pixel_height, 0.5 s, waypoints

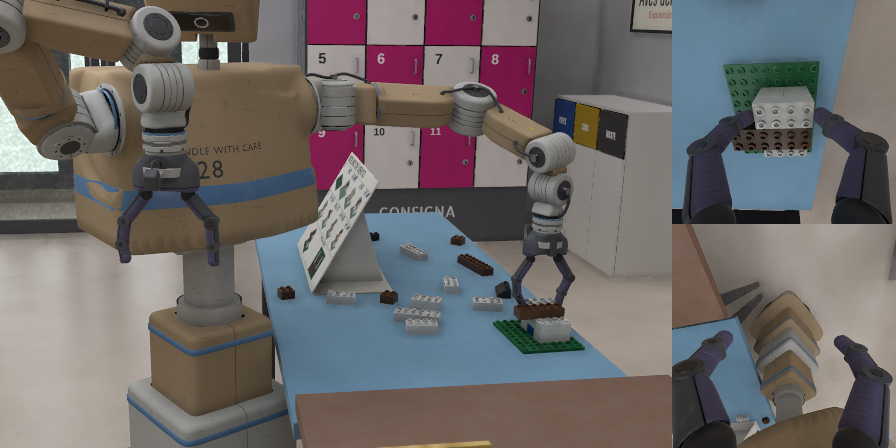R -232 333 1126, 0 100 0, -100 0 8, 110, tips 0 -63 146, 0 63 146. L 427 560 1606, -1 100 0, 98 1 19, 62, tips 0 39 145, 0 -40 146. Base. Camera 629, 0 24 97, 100 -1 0

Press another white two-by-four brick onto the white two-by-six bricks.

R168254296500500500499t500500500i500500500 L540284096500506499515t500509500i500493500 B500500500
